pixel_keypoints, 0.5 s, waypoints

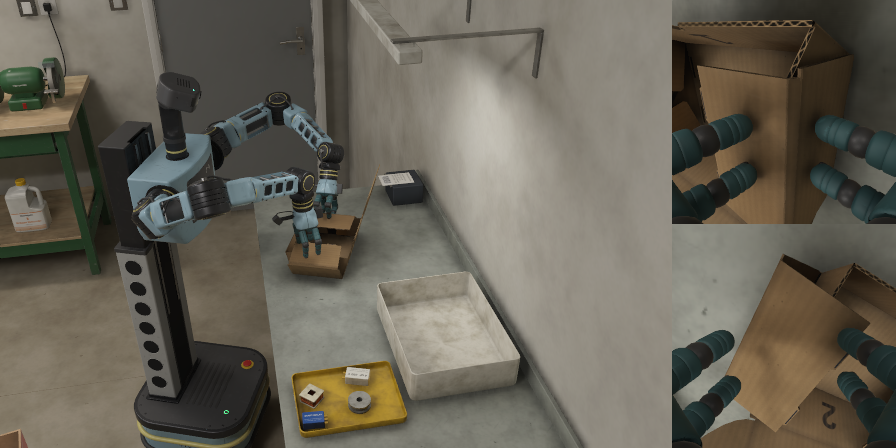R -80 68 1975, 9 85 51, -28 -47 84, 67, tips 19 -40 124, 19 43 126, -19 49 128, -19 -40 123. L -37 -11 2186, -9 100 0, 18 1 98, 36, tips 19 26 110, 19 -26 110, -19 -26 110, -19 26 110. Base. Camera 1222, -2 -85 -53

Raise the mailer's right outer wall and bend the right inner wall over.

R444482511469532519447530503t500500499i500497499m500491496r500500500 L491440501490495499487494503t500500500i500500500m500499501r500500500 B500500500
